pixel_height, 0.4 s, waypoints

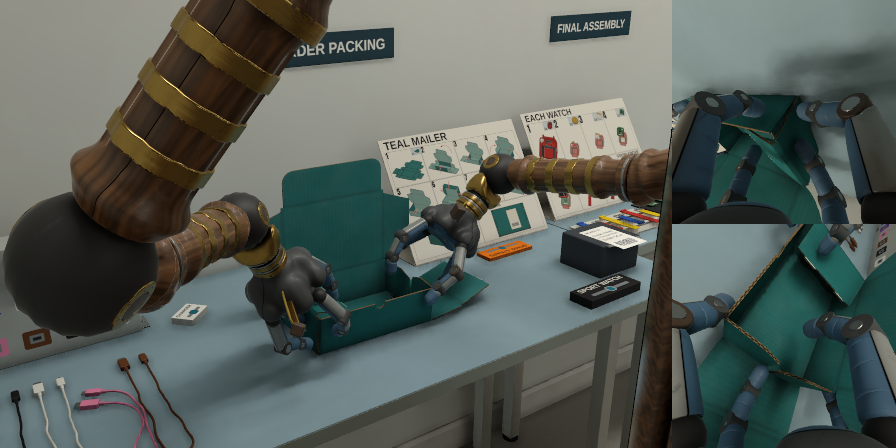R 118 528 1140, -69 64 -34, -43 1 90, 161, tips 0 -86 178, 45 0 179, 0 95 180, -45 2 180. L -56 527 975, 32 83 46, -44 56 -70, 77, tips 0 35 178, 42 -2 178, -2 -62 186, -37 -3 177. Base. Camera 590, -1 34 94, 100 4 0

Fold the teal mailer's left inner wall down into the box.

R405279061500500500492t500506500i500500499m501494501r500500500 L314311079475489473501t500500500i500500500m500499500r501498500 B500500500
